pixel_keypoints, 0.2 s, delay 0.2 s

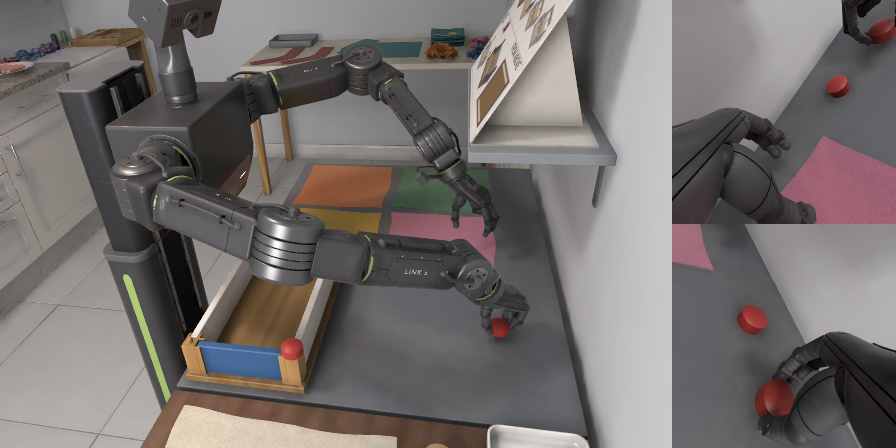R 300 185 970, 8 85 52, 92 -27 30, 28, tips 13 17 104, 20 58 105, 5 58 105, -8 34 48, -18 33 44. L 294 7 1151, 7 85 52, -85 -22 48, 55, tips 12 -6 105, 20 -73 106, 5 -73 105, -9 -34 55, -18 -33 50. Base. Camera 713, -7 -85 -52

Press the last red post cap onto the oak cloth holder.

R638546475627633478641622476t501518496i499491498m499492497r499502499l500502499 L649447474629516474661528476t500500500i500500500r500500499l500500499 B500500500
